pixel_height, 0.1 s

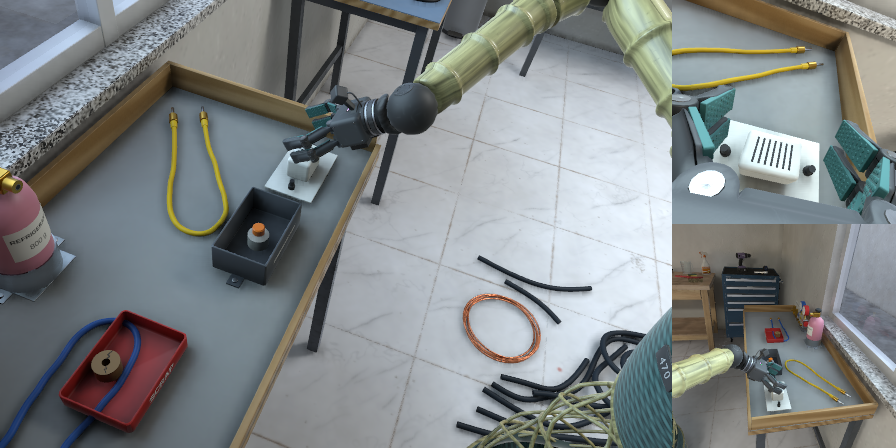R 24 651 826, -78 56 28, 34 0 94, 102. Camera 750, 10 73 67, 99 -14 0

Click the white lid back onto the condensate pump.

R301139086500500501494
